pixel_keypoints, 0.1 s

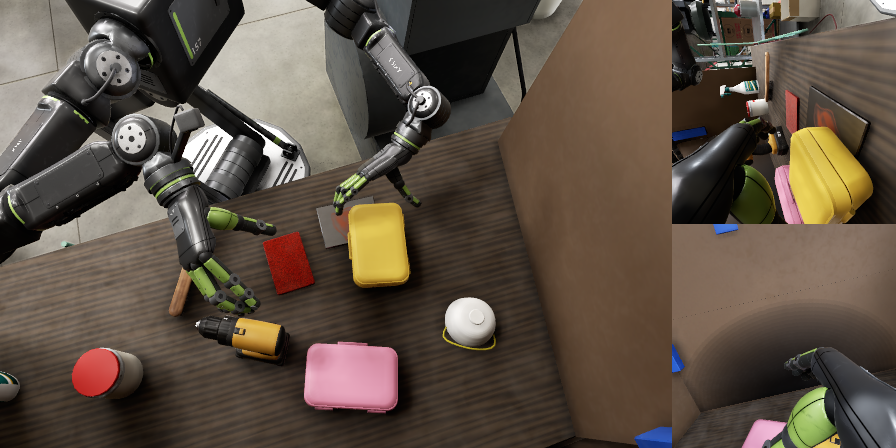R -104 55 616, 78 44 44, -12 80 -58, 96, tips 15 -12 123, 21 106 124, 4 106 125, -13 107 122, -28 104 102. L 85 -27 918, 8 95 29, 100 -8 0, 96, tips 15 32 111, 21 -125 112, 4 -126 113, -12 -127 109, -30 -122 87. Camera 937, 0 -37 -93

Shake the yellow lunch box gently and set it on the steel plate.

R341501500432507500413616500 L538406516569489516513496516t500497502i500504503m500504503r500504503l501504504
